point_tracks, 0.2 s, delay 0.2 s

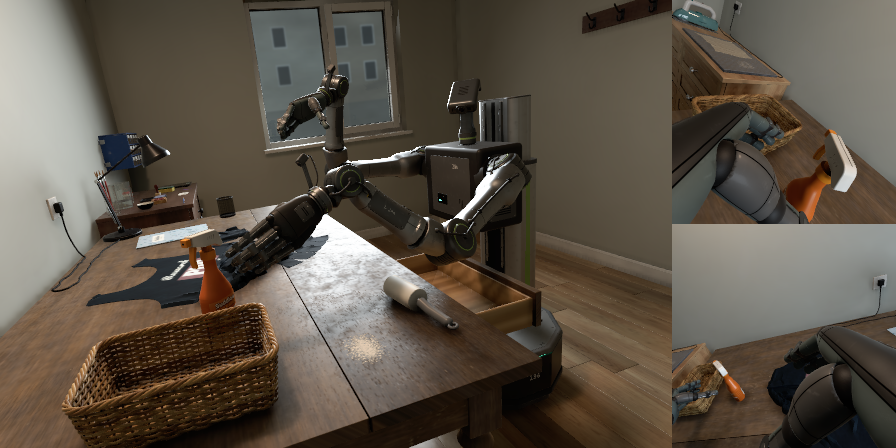R -99 -301 1223, 8 81 -58, -100 8 -2, 114, tips 18 -13 147, 25 124 148, 5 125 149, -15 125 145, -33 123 122. L -186 41 839, -78 53 32, 20 -28 94, 114, tips 18 13 147, 25 -124 148, 5 -125 149, -15 -125 145, -33 -123 122. Camera 1172, -12 -96 -26
0: (301.7, 101.2, 1.292)
1: (324.6, 124.1, 1.225)
2: (281.3, 127.4, 1.222)
3: (0.018, -0.013, 0.147)
4: (0.025, 0.124, 0.148)
5: (0.005, 0.125, 0.149)
6: (-0.015, 0.125, 0.145)
7: (-0.033, 0.123, 0.122)
10: (289.7, 211.8, 0.800)
11: (259.5, 233.1, 0.902)
12: (233.7, 253.5, 0.776)
13: (0.018, 0.013, 0.147)
14: (0.025, -0.124, 0.148)
15: (0.005, -0.125, 0.149)
16: (-0.015, -0.125, 0.145)
17: (-0.033, -0.123, 0.122)

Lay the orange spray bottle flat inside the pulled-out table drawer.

0: (301.7, 101.3, 1.293)
1: (324.5, 124.1, 1.225)
2: (281.3, 127.5, 1.222)
10: (264.3, 226.5, 0.805)
11: (241.7, 244.9, 0.914)
12: (208.3, 267.5, 0.791)
15: (0.005, -0.124, 0.149)
